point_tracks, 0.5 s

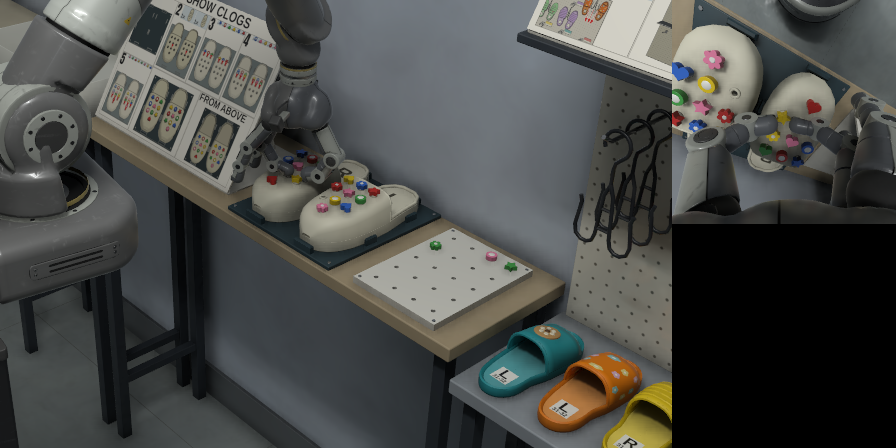R -65 -79 1872, -3 86 51, -92 -22 32, 13, tips 0 -20 157, 30 95 176, 0 16 159, -30 95 176. Camera 941, 4 -86 -50
0: (296.9, 110.1, 1.812)
1: (305.0, 177.7, 1.867)
2: (287.1, 173.6, 1.878)
3: (0.000, -0.020, 0.157)
4: (0.030, 0.095, 0.176)
5: (0.000, 0.016, 0.159)
6: (-0.030, 0.095, 0.176)

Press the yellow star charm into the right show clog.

0: (302.3, 103.1, 1.801)
1: (310.5, 171.5, 1.856)
2: (290.9, 166.9, 1.867)
3: (0.000, -0.021, 0.157)
4: (0.030, 0.103, 0.172)
5: (0.000, 0.019, 0.159)
6: (-0.030, 0.104, 0.171)
